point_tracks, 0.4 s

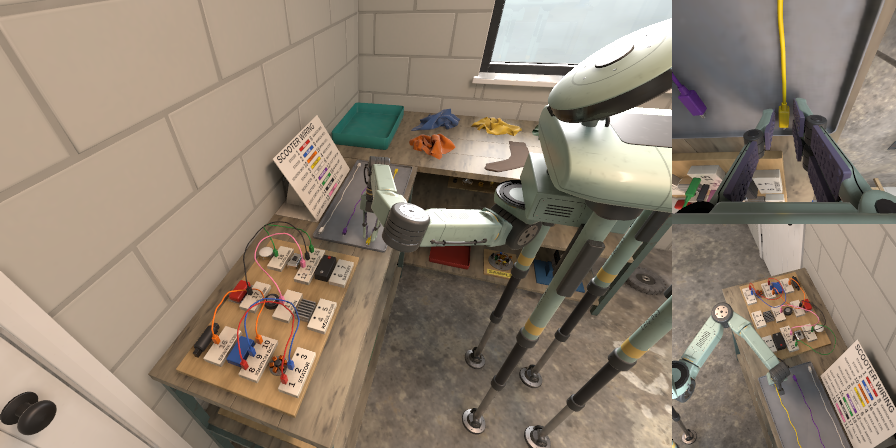R 123 37 1156, -8 92 37, 92 21 -32, 20. Base. Camera 812, -5 -76 -64
0: (372.9, 201.7, 1.112)
1: (363.6, 231.9, 1.163)
2: (374.2, 234.3, 1.150)
base: (0.000, 0.000, 0.000)

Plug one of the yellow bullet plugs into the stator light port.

0: (372.8, 202.6, 1.114)
1: (363.5, 232.7, 1.166)
2: (374.1, 235.1, 1.152)
